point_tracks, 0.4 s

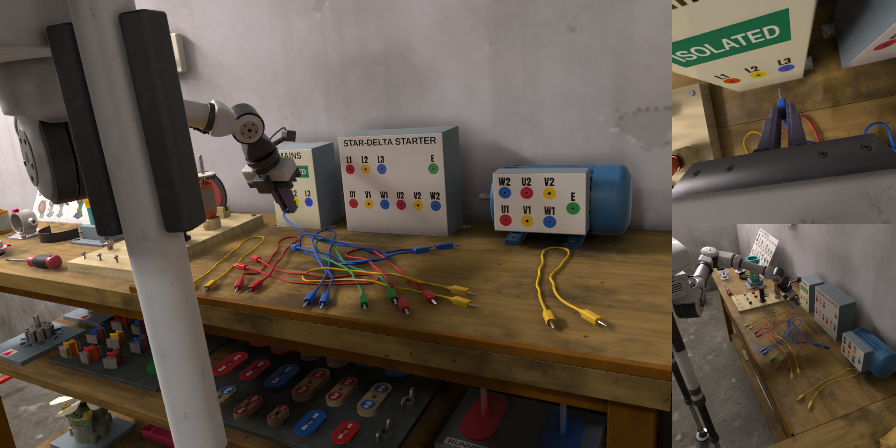R -105 -39 1228, 33 71 63, 86 5 -50, 10. Base. Camera 343, -11 -96 -26
0: (265.5, 163.4, 1.153)
1: (282.2, 205.1, 1.235)
2: (293.1, 205.5, 1.221)
base: (0.000, 0.000, 0.000)

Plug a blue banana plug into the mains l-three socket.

0: (267.2, 163.7, 1.154)
1: (285.8, 205.2, 1.235)
2: (293.2, 205.5, 1.224)
